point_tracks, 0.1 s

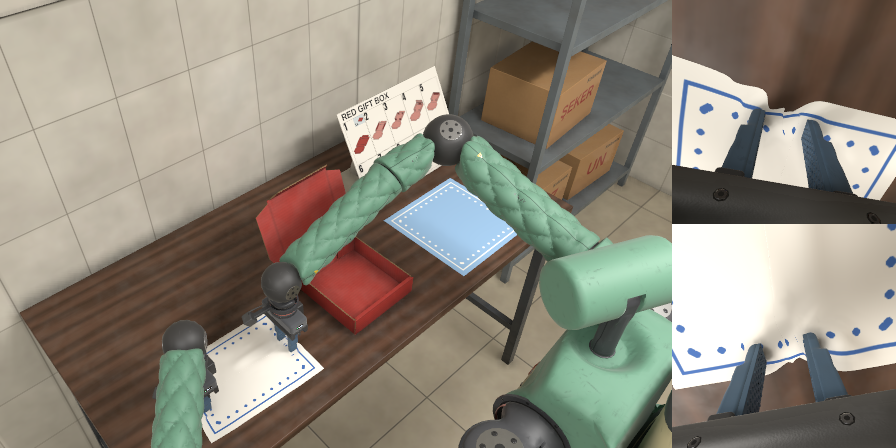R -118 280 1472, 0 74 67, -67 -50 55, 34. L -299 388 1355, 0 74 67, -67 -50 55, 34. Base. Camera 1214, 0 -74 -68
0: (282.8, 307.4, 1.391)
1: (292.9, 346.6, 1.457)
2: (278.8, 333.0, 1.487)
10: (191.0, 367.1, 1.274)
11: (193.1, 390.8, 1.370)
12: (206.5, 406.8, 1.341)
base: (0.000, 0.000, 0.000)

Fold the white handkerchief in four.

0: (282.7, 308.1, 1.393)
1: (292.8, 347.2, 1.459)
2: (278.8, 333.7, 1.489)
10: (191.1, 367.7, 1.276)
11: (193.2, 391.4, 1.371)
12: (206.5, 407.3, 1.342)
